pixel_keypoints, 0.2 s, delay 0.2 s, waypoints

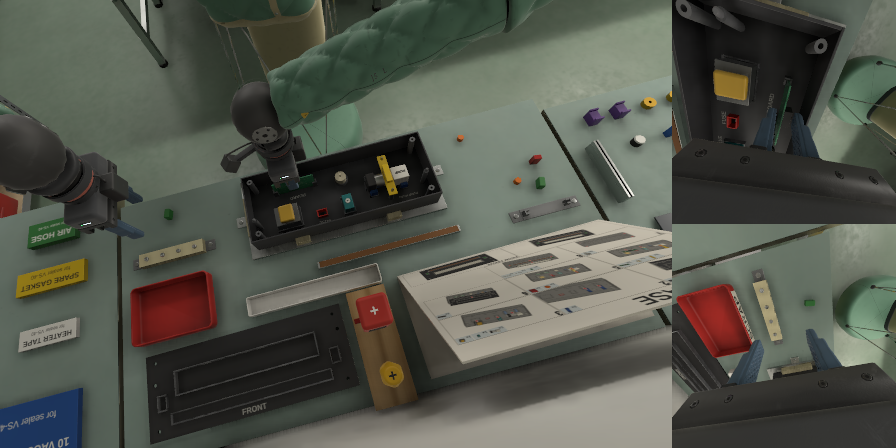R -362 -15 590, 9 34 94, -24 -91 35, 60. L -94 -96 692, 9 34 94, -24 -91 35, 23. Camera 665, -8 -34 -94

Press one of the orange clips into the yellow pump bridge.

R244442500299516500298457500 L473348445478391454488415454
